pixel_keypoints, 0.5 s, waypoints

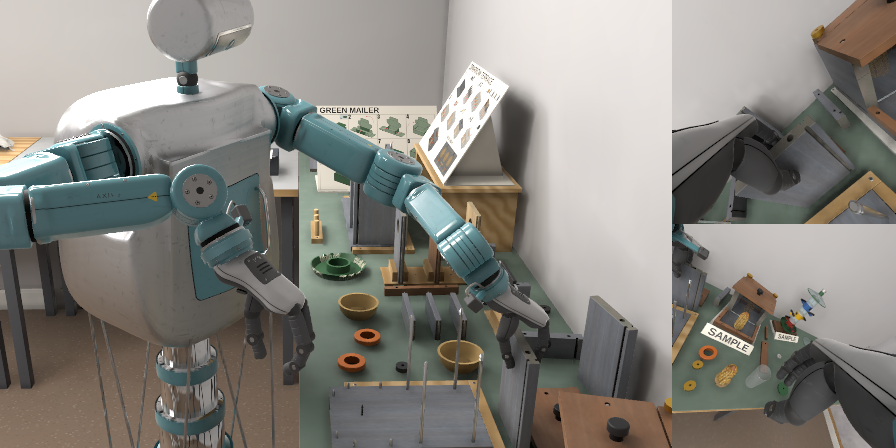R -74 164 914, -2 93 36, 85 20 -48, 35, tips 15 21 125, 22 72 125, 4 72 125. L 307 228 1213, -1 93 36, -100 0 -4, 15, tips 15 -32 124, 21 -62 125, 4 -62 126. Base. Camera 788, 2 -93 -36

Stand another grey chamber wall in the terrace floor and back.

R439563500422683501460703499t500500500i500500500m500500500 L692565485678664485691664485t502479493i499511496m501507498 B500500500
